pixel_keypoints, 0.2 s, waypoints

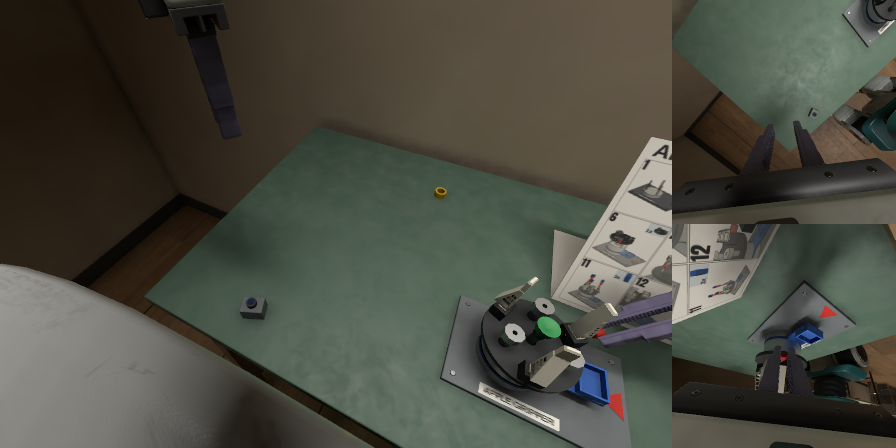R 381 153 415, -70 50 51, 6 75 -66, 12. L -148 -140 394, 0 66 76, 44 68 -59, 36. Base. Camera 512, 0 -66 -76

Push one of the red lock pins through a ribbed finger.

R869614499760649490769670509 L357184500 B500500500
